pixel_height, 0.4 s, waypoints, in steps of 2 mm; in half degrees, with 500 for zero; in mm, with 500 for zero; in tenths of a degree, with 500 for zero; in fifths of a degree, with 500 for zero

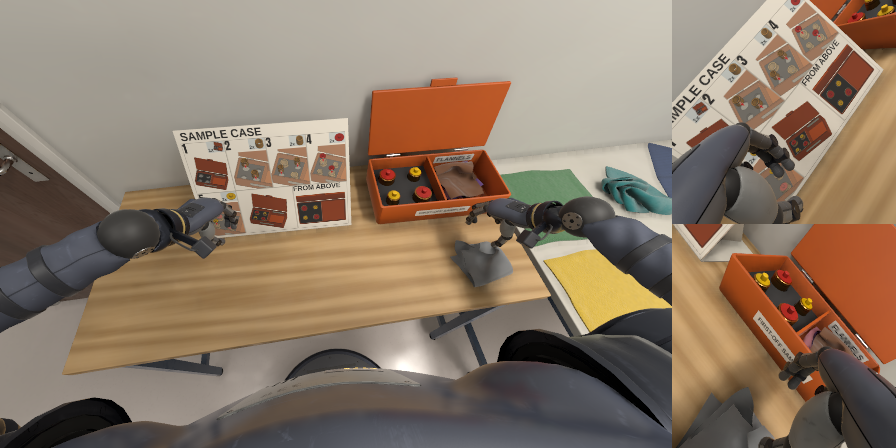R 382 585 341, 0 100 -1, -47 1 88, 64, tips 15 9 124, 23 89 126, 7 86 125, -10 40 66, -22 39 60. L -255 524 304, 2 100 8, -30 8 -95, 28, tips 15 -25 124, 23 -68 126, 6 -69 125, -10 -40 66, -22 -39 59. Base. Head -8 58. Camera 1527, 0 85 53, 100 0 0

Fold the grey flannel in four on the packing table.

R475232466500479500469t500514500i500482500m500485500r500500500l499500500 L224231501500500500501t500500500i500500499m500500500r500500499l500500500 B500500500
